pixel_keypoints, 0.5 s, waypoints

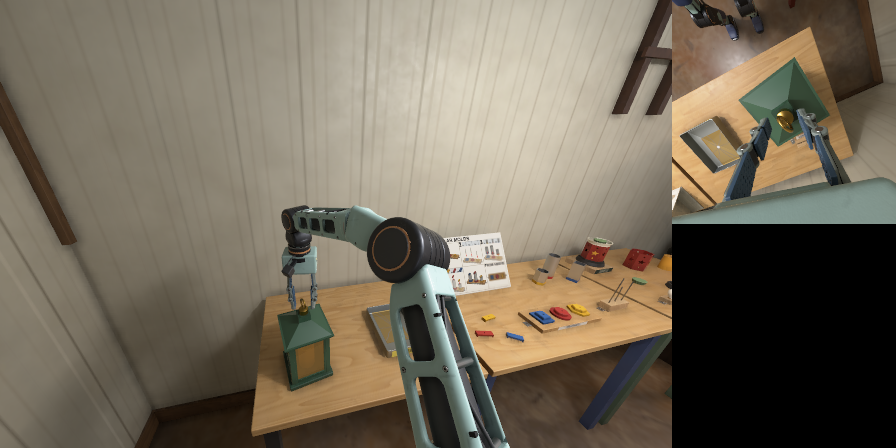R -104 246 711, 0 93 37, -100 1 -3, 48. Base. Camera 784, 0 -93 -37

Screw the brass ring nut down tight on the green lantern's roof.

R464566500470613499464614501 B500500500
